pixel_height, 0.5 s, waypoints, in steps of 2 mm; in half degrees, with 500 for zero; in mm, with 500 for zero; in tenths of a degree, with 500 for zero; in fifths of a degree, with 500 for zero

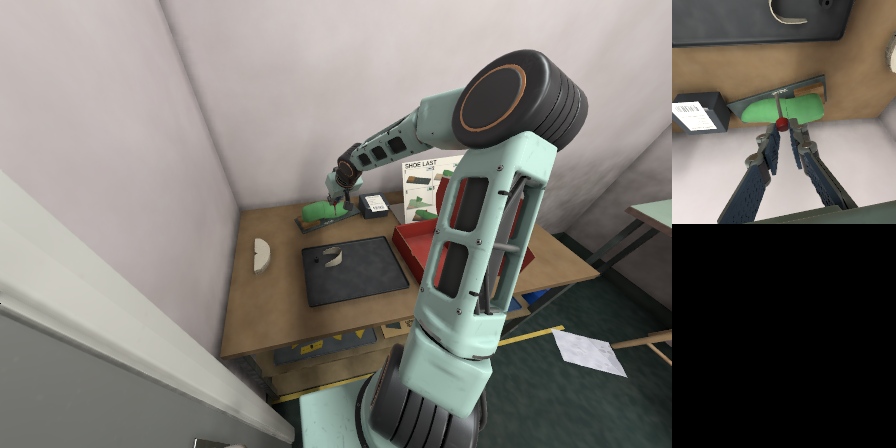R -5 498 666, -18 83 53, -91 6 -41, 16. Base. Head -13 43. Camera 1526, 0 68 73, 100 0 0

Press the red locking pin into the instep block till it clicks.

R330179515501562507492
